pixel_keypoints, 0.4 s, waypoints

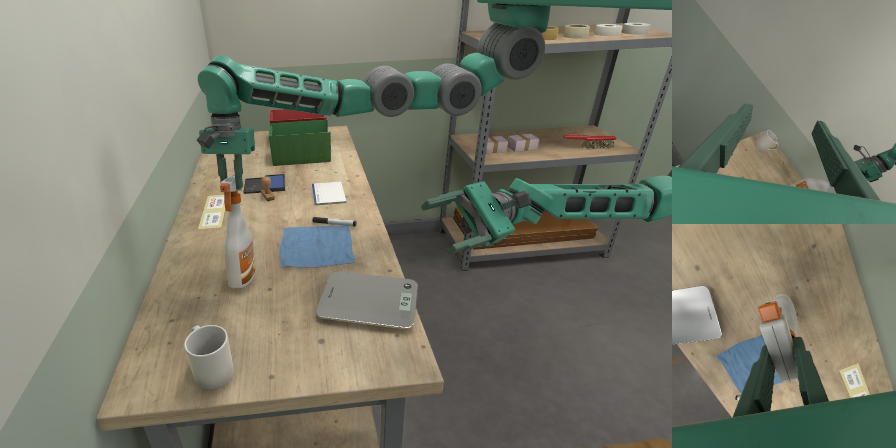R -241 -81 1049, 1 93 36, -99 -3 10, 24. L 184 4 790, -83 21 -51, -42 -85 33, 80. Base. Camera 712, -3 -85 -52

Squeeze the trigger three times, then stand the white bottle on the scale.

R389381489400461474384460473 L648482500 B500500500
